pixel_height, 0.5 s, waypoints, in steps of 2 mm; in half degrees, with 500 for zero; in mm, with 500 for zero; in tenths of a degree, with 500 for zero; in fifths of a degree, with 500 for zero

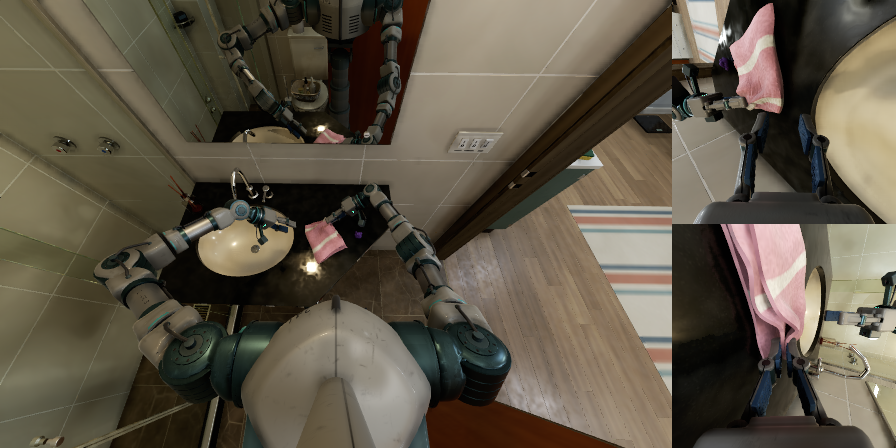R -26 854 470, -83 46 -33, -43 -89 -16, 5. L -191 809 414, 65 76 9, -75 65 -10, 40. Base. Head 0 62. Camera 1770, 0 88 47, 100 0 0

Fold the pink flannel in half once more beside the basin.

R330219457500500500495 L288226481 B500500500 E500500
